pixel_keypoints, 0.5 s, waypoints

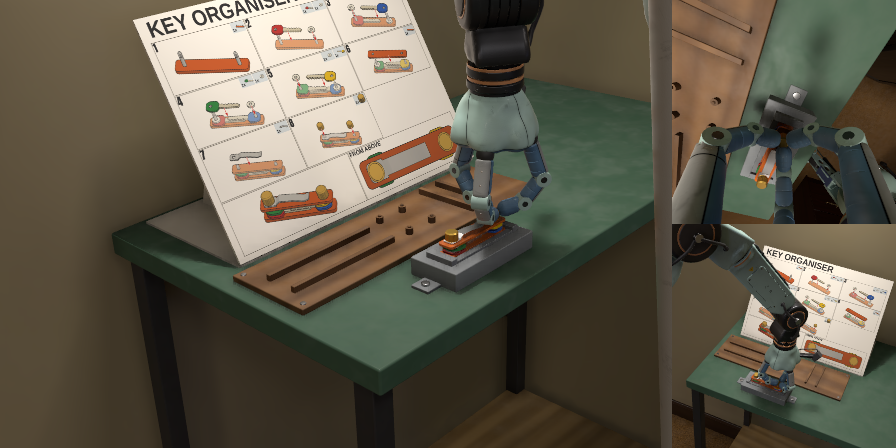R 177 -9 1058, 6 90 43, 60 31 -74, 9, tips 0 -13 132, 10 6 132, -11 6 132. Base. Camera 495, -6 -90 -43

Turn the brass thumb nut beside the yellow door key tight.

R657336500648477505663496496t500497500i503502500m497502500 B500500500
